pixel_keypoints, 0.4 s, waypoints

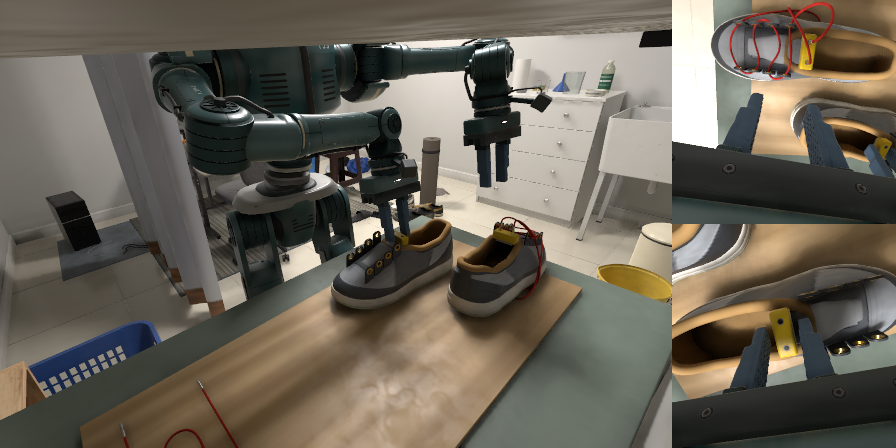R 123 17 681, 19 95 24, -85 28 -45, 29. L 313 -91 676, 16 95 28, -84 28 -46, 41. Base. Camera 447, -6 -89 -45

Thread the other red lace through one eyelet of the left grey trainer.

R548400488567485489547495489 L654337500 B500500500
